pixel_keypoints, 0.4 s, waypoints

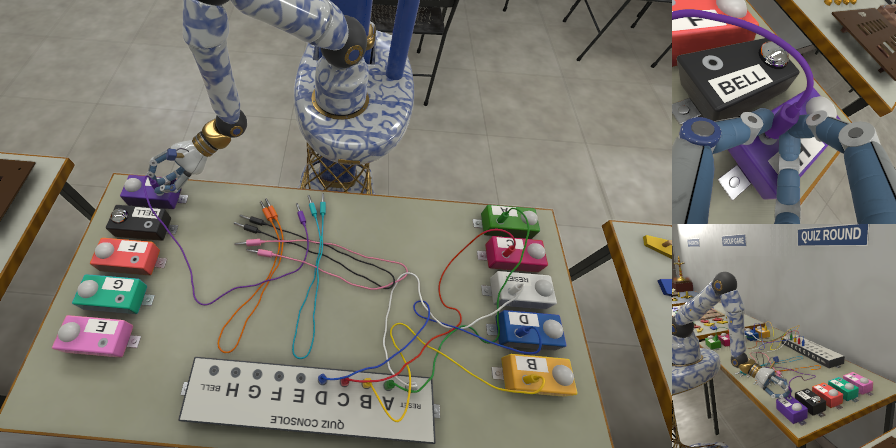R -454 -102 923, -79 59 16, -47 -76 45, 8, tips 0 -18 146, 8 7 142, -3 8 142. Base. Camera 844, 3 -49 -87

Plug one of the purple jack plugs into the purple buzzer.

R357396499324445500321433500t500525486i479485484m514483486 B500501500
